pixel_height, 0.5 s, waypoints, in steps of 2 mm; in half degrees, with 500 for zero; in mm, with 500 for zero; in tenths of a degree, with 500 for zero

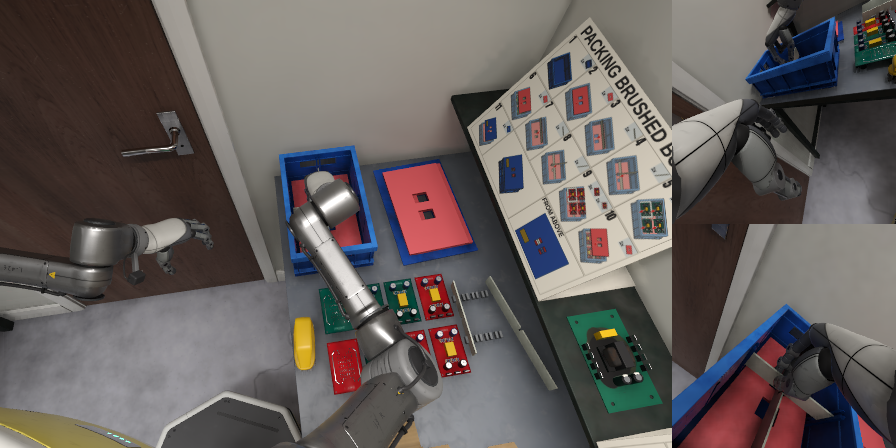R -45 878 535, -3 100 6, -26 -7 96, 0, tips 17 43 134, 25 58 135, 7 56 135, -11 46 60. L -332 866 388, 5 100 -4, -68 0 -74, 81, tips 11 -3 134, 25 -99 135, 7 -100 135, -12 -100 131. Base. Camera 1766, 0 88 48, 100 0 0

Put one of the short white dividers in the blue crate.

R316210429500500500500t500499500i500500501m500500501r500500500 L189256450500500500501t500501500i500500500m500500500r500500500 B500500500
